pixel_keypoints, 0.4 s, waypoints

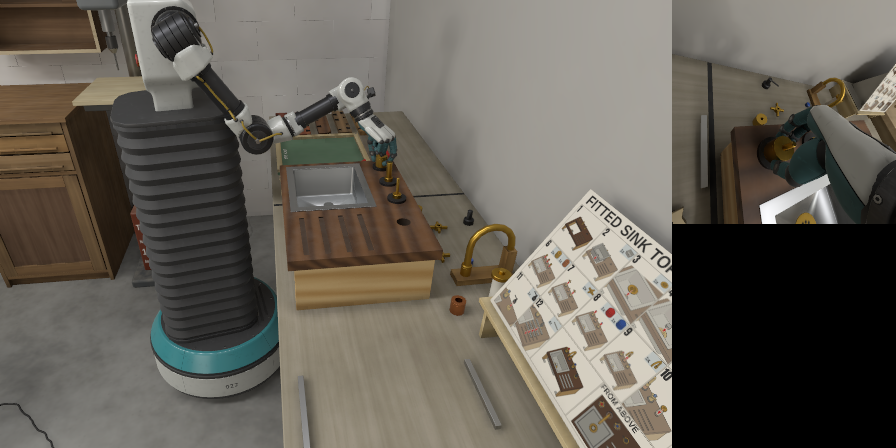R 137 -198 1443, -1 84 55, 87 28 -41, 25, tips 15 26 124, 24 68 125, 4 64 125, -10 41 57, -22 41 52. Base. Camera 786, 1 -84 -54

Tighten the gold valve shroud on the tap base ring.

R547345502539400500549403503t501501500i500500499m500500500r500500500l500500500
